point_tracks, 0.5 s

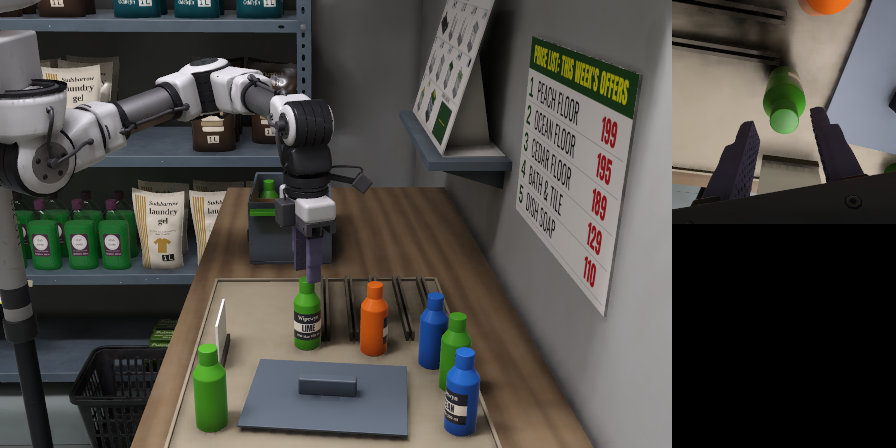R -44 67 1106, -1 94 34, 40 32 -86, 42. Base. Camera 587, 1 -94 -34
0: (305.8, 192.1, 1.065)
1: (298.9, 259.9, 1.132)
2: (313.8, 275.0, 1.079)
base: (0.000, 0.000, 0.000)

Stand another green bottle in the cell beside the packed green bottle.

0: (305.8, 208.3, 1.073)
1: (303.7, 279.5, 1.124)
2: (308.9, 285.0, 1.105)
